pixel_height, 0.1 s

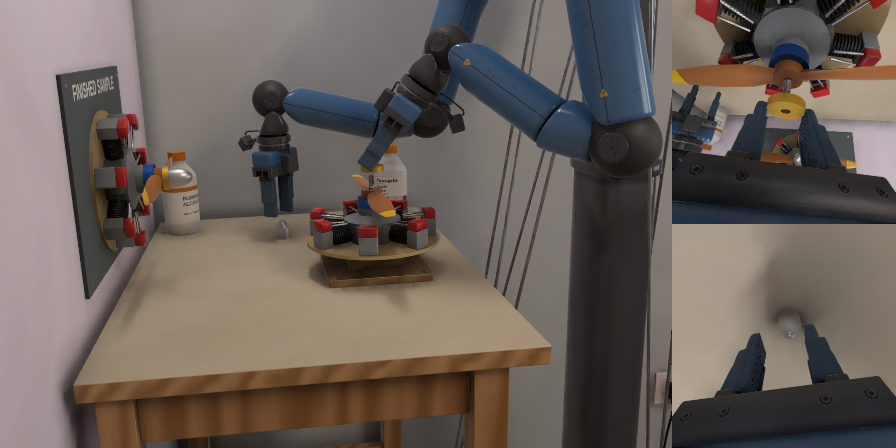R -131 332 1441, 1 100 -1, 52 0 85, 45. L 51 199 1212, -58 81 10, -18 0 -98, 37. Base. Camera 396, -1 25 97, 100 4 0

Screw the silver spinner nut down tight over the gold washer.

R279209059500498500500 L368159195500500500490 B500500500
